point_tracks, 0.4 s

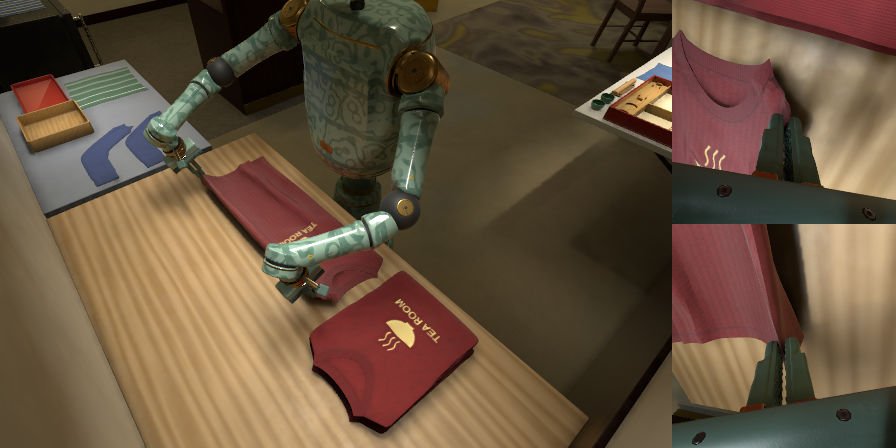R -471 -176 1363, 27 47 84, -72 68 -15, 5. L -60 176 1036, 28 46 84, -71 69 -14, 4. Base. Camera 949, 0 -68 -73
0: (177.1, 149.9, 1.263)
1: (201.1, 169.4, 1.365)
2: (195.4, 174.2, 1.362)
10: (295.5, 274.2, 0.935)
11: (309.0, 293.6, 1.034)
12: (315.5, 287.2, 1.037)
base: (0.000, 0.000, 0.000)

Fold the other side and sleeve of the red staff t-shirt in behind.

0: (171.6, 160.5, 1.271)
1: (195.4, 179.3, 1.374)
2: (189.3, 184.3, 1.369)
10: (286.8, 287.3, 0.943)
11: (299.9, 306.4, 1.042)
12: (307.0, 299.5, 1.046)
base: (0.000, 0.000, -0.001)
